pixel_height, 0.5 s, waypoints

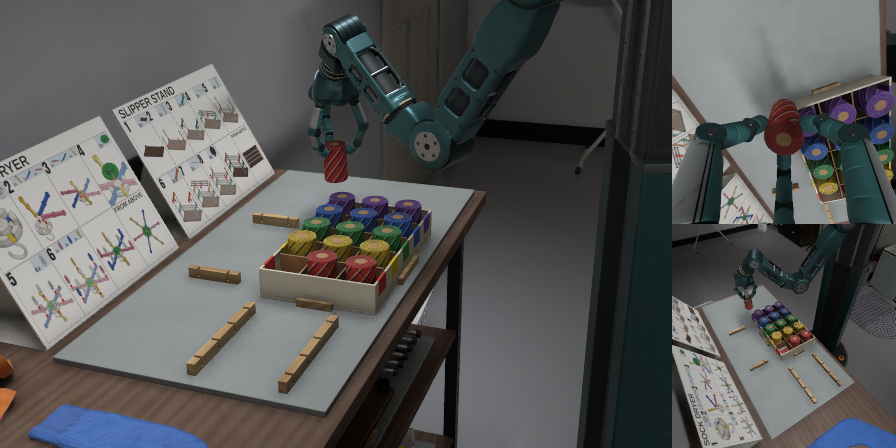R -15 557 1723, 0 100 1, 32 1 -95, 42, tips 0 -30 152, 25 14 151, -26 15 152. Base. Camera 729, -1 39 92, 100 2 0

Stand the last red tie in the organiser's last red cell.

R316161182499479500485t500507498i490494496m512493496 B500500500
